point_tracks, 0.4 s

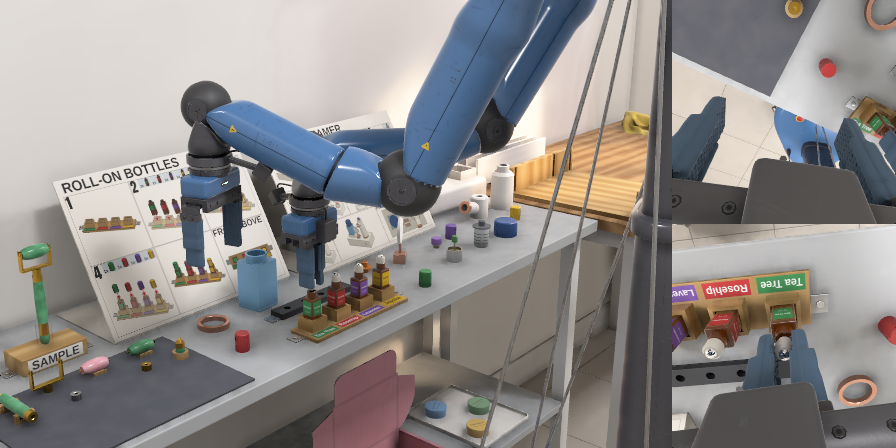R -43 95 1589, 2 95 31, -62 25 -75, 14. L -189 38 1427, 1 95 31, 45 -28 85, 94. Base. Camera 681, -1 -95 -31
0: (308.7, 211.8, 1.551)
1: (316.6, 274.8, 1.602)
2: (304.1, 280.8, 1.576)
10: (209.4, 172.6, 1.390)
11: (233.5, 236.3, 1.475)
12: (192.7, 258.7, 1.378)
base: (0.000, 0.000, 0.000)

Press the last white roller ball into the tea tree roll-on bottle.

0: (308.8, 219.9, 1.556)
1: (314.2, 283.7, 1.601)
2: (306.7, 287.3, 1.585)
10: (209.4, 172.6, 1.390)
11: (233.5, 236.4, 1.475)
12: (192.6, 258.7, 1.379)
